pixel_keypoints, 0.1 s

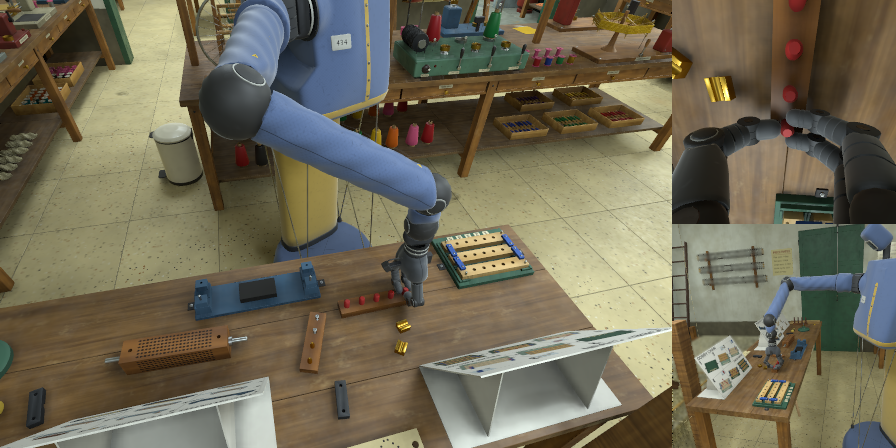R 193 194 1044, -2 73 68, -25 -66 71, 5, tips 0 -15 158, 15 12 160, -15 13 160. Base. Camera 880, 2 -73 -68

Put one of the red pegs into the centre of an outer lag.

R575557495569604498567596492t500503499i500498499m500498499
